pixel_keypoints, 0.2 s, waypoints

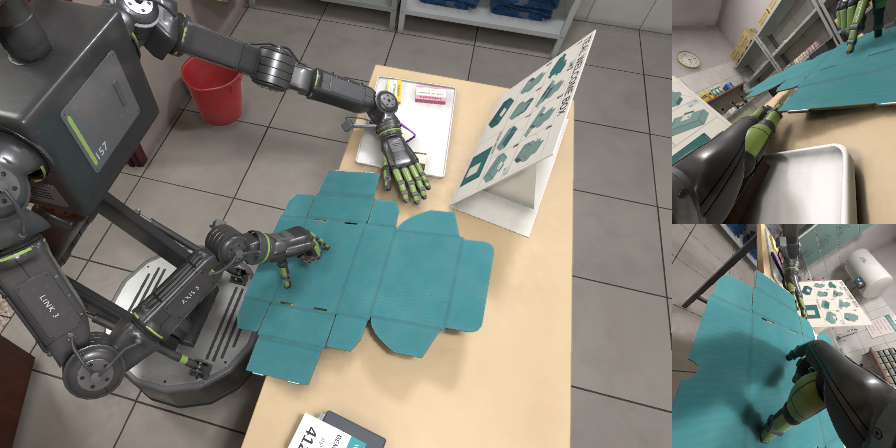R -61 86 1076, 38 63 68, 70 -68 24, 74, tips 14 -16 122, 16 103 124, 6 44 75, -10 40 66, -21 39 60. L 151 -78 1251, 10 89 45, -27 -41 87, 29, tips 55 -104 74, 27 -143 96, 5 -153 102, -17 -145 97, -40 -121 88. Base. Camera 1759, 0 -55 -83

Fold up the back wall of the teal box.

R447513510459582513484544508t518523505i501489503m500500500r500500500l500500500 L556385500555446503563459498t499500500i500500500m500500500r500500500l500499498 B500500500
